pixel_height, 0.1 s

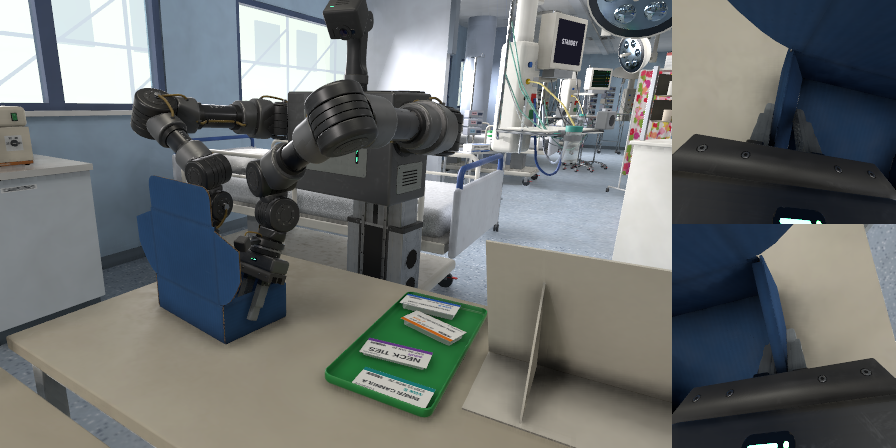R -344 433 982, -26 92 -29, -76 0 65, 9. L -172 415 828, -27 92 -30, -76 -1 65, 28. Base. Camera 459, 1 27 96, 100 -2 0

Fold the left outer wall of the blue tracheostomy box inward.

R186289019496500503497 L246316033498500501490 B500500500
